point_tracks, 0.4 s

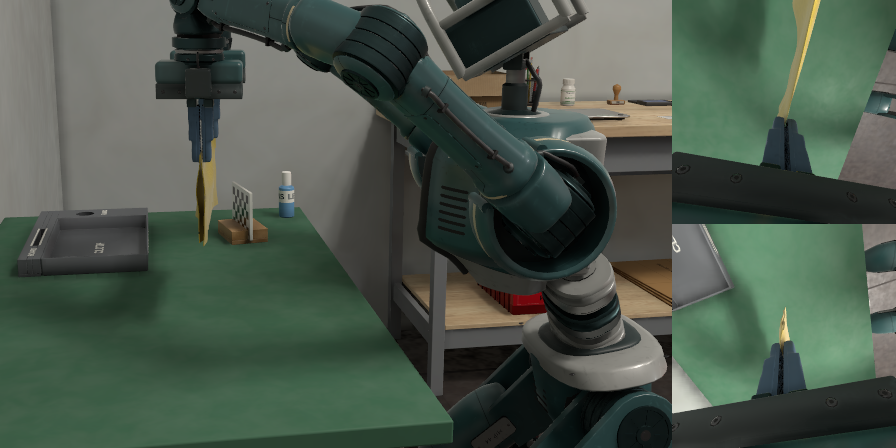R -194 -145 1459, -1 97 22, 100 -1 8, 2. L -179 -95 1264, -1 97 24, 100 -1 8, 2. Base. Camera 1285, 1 -97 -23
0: (207.1, 49.7, 1.432)
1: (201.5, 128.9, 1.458)
2: (216.2, 128.9, 1.460)
10: (198.5, 60.3, 1.236)
11: (209.2, 151.4, 1.265)
12: (192.3, 151.5, 1.263)
base: (0.000, 0.000, 0.000)

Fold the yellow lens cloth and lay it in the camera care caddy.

0: (206.9, 49.8, 1.432)
1: (200.8, 129.0, 1.459)
2: (216.6, 129.0, 1.460)
10: (198.3, 60.5, 1.236)
11: (208.1, 151.6, 1.265)
12: (193.0, 151.6, 1.263)
base: (0.027, -0.067, -0.045)
